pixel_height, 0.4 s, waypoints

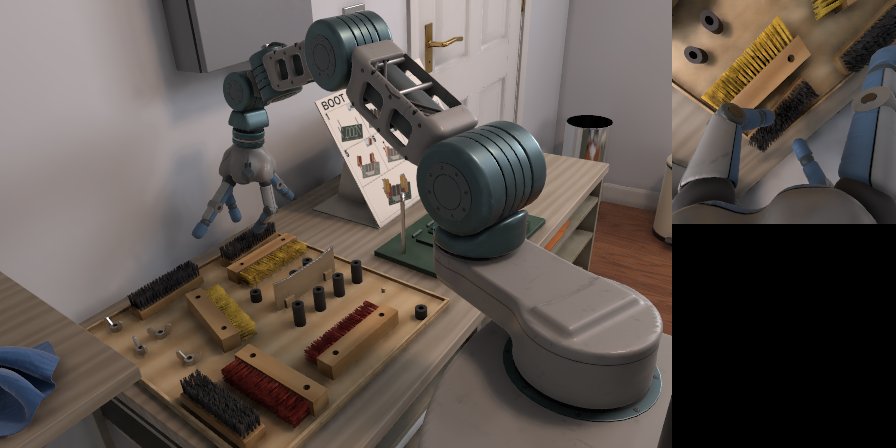R -220 503 983, -17 99 -3, -79 -12 61, 41, tips 0 -30 158, 124 0 138, 0 30 158, -124 0 138. Base. Camera 584, -4 47 88, 100 8 0

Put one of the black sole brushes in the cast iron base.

R247233049501500501501t500500499i500500500m500500500r500500500
